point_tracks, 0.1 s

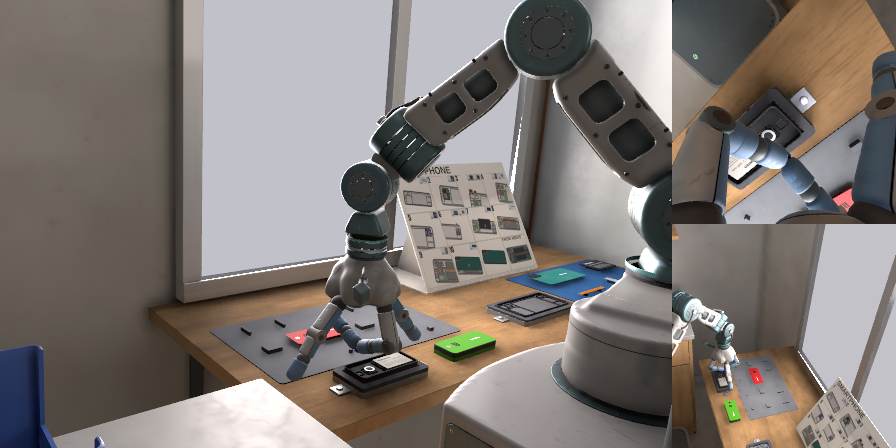R 33 200 873, -6 97 21, -64 -20 74, 0, tips 0 -9 128, 117 0 144, 0 10 128, -120 0 142. Camera 1162, 5 -98 -21
0: (362.9, 280.2, 0.847)
1: (362.1, 359.8, 0.865)
2: (352.9, 354.6, 0.880)
3: (0.000, -0.009, 0.128)
4: (0.117, 0.000, 0.144)
5: (0.000, 0.010, 0.128)
6: (-0.120, 0.000, 0.142)

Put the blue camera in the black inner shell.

0: (365.0, 285.8, 0.830)
1: (363.8, 367.1, 0.847)
2: (354.8, 361.9, 0.862)
3: (0.000, -0.008, 0.126)
4: (0.115, 0.000, 0.145)
5: (0.000, 0.009, 0.126)
